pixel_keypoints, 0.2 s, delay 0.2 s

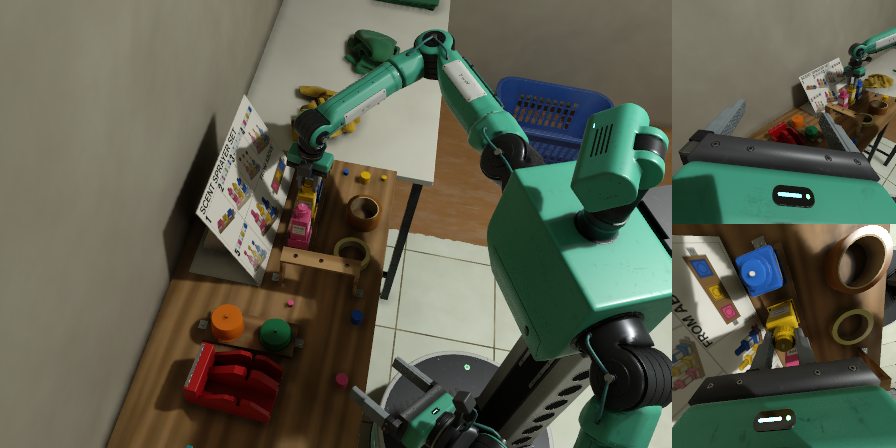R -74 -104 1685, -9 61 79, 94 32 -14, 30. L 72 258 1052, -72 -51 47, 64 -24 73, 110. Camera 1426, 9 -60 -79

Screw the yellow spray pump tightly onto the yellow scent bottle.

R474394500467438500474443500 L600801500
